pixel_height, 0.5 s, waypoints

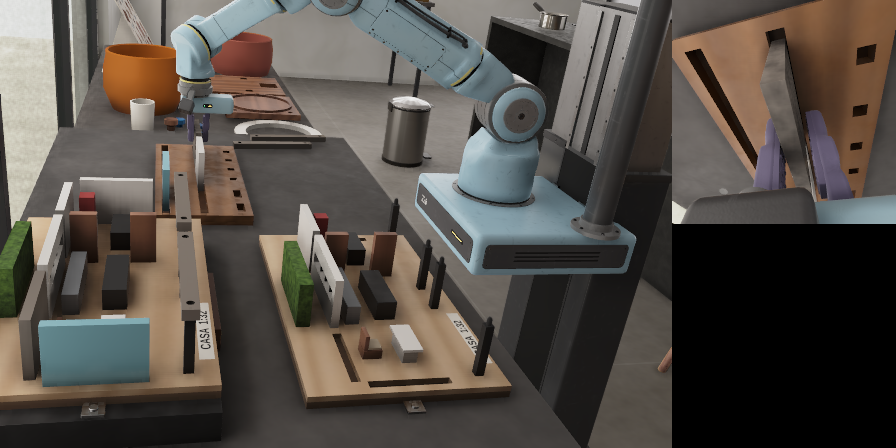R -252 445 1429, 0 100 0, 97 0 22, 17. Base. Camera 508, 4 40 92, 99 -11 0

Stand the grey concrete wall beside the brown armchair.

R194122089500500500490 B500500500
